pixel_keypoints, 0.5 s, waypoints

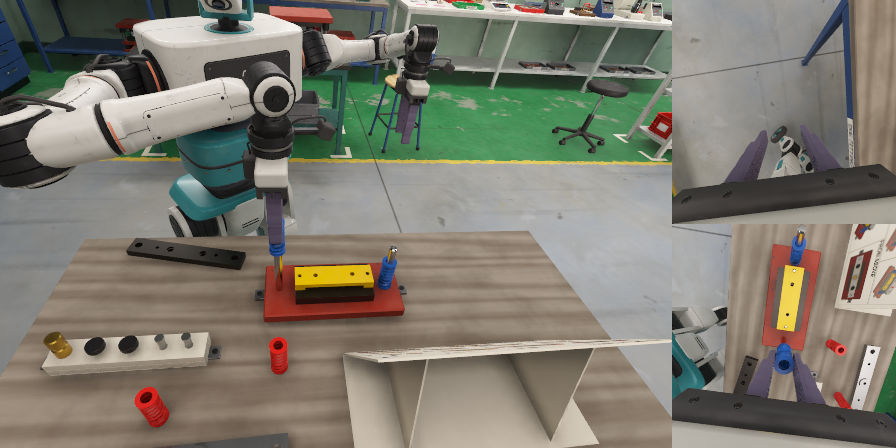R -111 10 651, -7 75 65, 11 66 -75, 31. L 198 -268 1041, -7 75 65, 10 66 -75, 60. Base. Camera 643, 7 -75 -66

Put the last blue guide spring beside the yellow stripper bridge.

R439480587441538570440560584 L574305500 B500500500
